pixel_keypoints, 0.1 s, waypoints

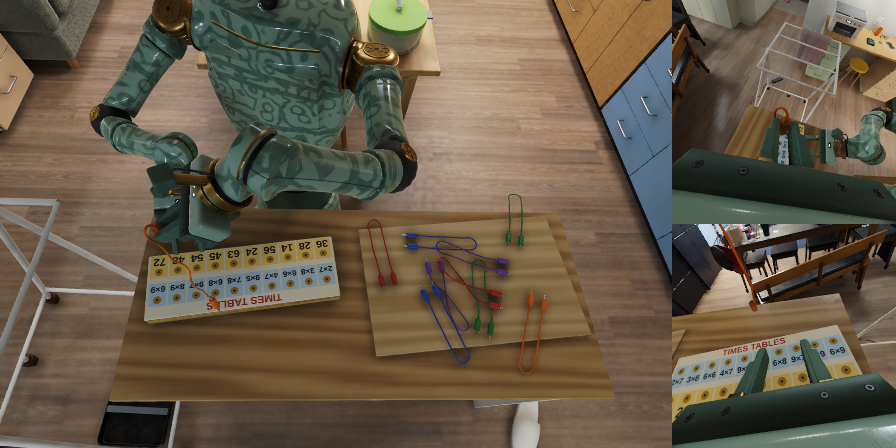R -328 53 864, 9 99 13, -99 10 -11, 44. L -247 7 561, -77 39 50, -15 -88 46, 13. Base. Camera 1849, 4 -46 -89

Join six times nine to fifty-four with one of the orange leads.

R346463518367540505338545505 L374460524318498499316516509 B500500500
